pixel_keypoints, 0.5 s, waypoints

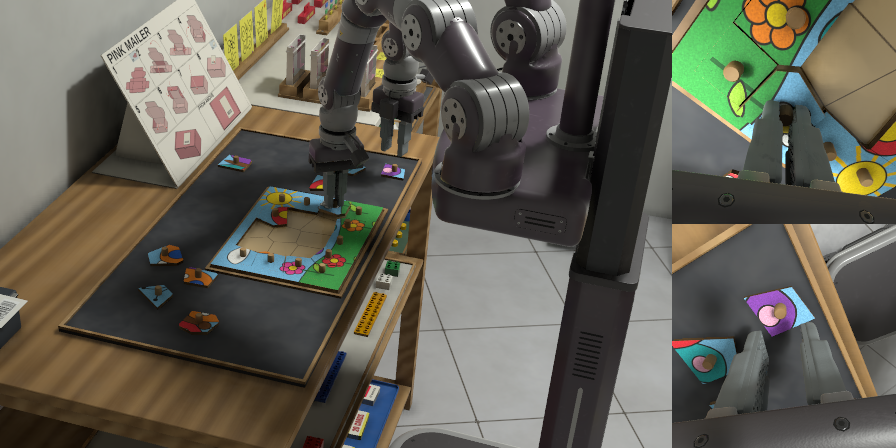R 121 -160 2179, -4 86 50, 83 31 -46, 28. L -4 -49 2048, -5 86 51, -95 11 -28, 10. Base. Camera 1041, 4 -86 -51

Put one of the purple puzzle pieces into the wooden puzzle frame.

R561308503 L499379500492463500501461499 B500500500
